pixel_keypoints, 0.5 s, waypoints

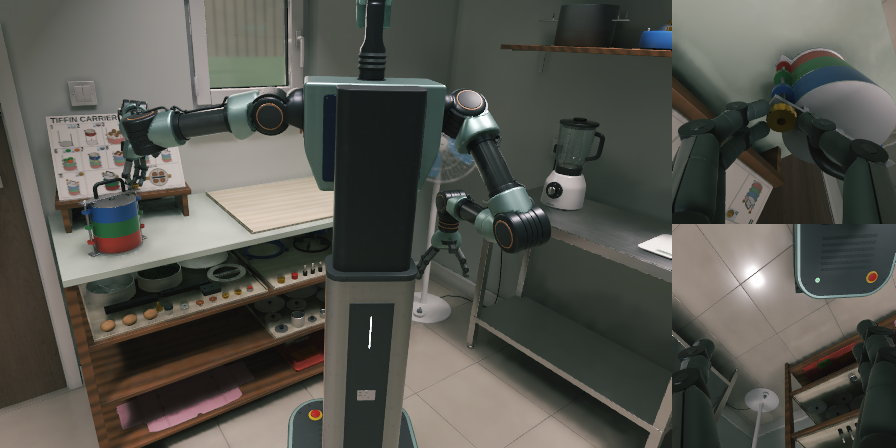R 328 152 1423, -3 93 38, -100 0 -7, 126, tips 0 -75 146, 12 74 147, -12 74 147. L -661 -134 1506, -19 90 39, -11 38 -92, 25, tips 0 22 146, 12 -21 146, -12 -21 146. Base. Camera 1465, 3 -93 -38

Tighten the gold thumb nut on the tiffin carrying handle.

R609519500627572500581572500i500500500m500500500 L300384505298442498299434502t500501500i500499501m500499500 B500500500
